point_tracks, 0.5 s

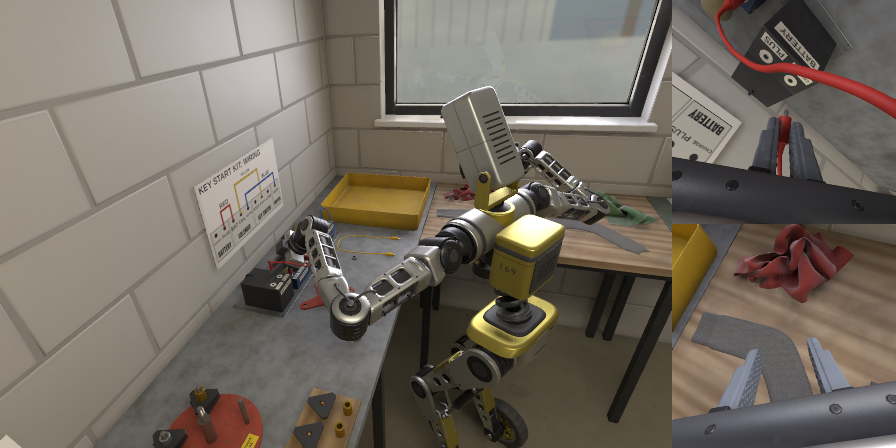R 688 -177 1563, -9 43 90, 96 -19 18, 50. L -184 135 1145, -60 59 53, 12 73 -67, 13. Base. Camera 839, -8 -87 -49
0: (516.6, 163.8, 1.455)
1: (493.9, 181.7, 1.557)
2: (508.8, 178.9, 1.570)
10: (295.8, 245.3, 1.081)
11: (274.2, 272.0, 1.134)
12: (274.0, 263.3, 1.156)
base: (0.000, 0.000, 0.000)

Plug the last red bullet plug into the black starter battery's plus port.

10: (302.0, 244.2, 1.137)
11: (280.4, 266.0, 1.199)
12: (283.3, 262.3, 1.215)
